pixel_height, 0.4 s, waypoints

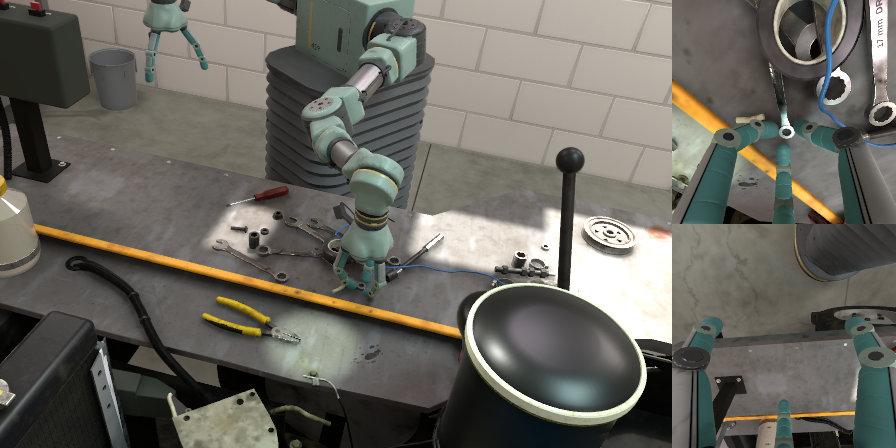R -348 590 1376, 0 100 0, 65 0 -76, 142, tips 0 -82 147, 71 41 147, -71 41 147. L 116 782 859, 0 100 0, 42 0 91, 23, tips 0 21 146, 14 -8 145, -18 -11 147. Camera 796, 5 60 80, 100 -9 0

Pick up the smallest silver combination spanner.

R168063207 L363289014500500500498t500500500i497501500m499500501
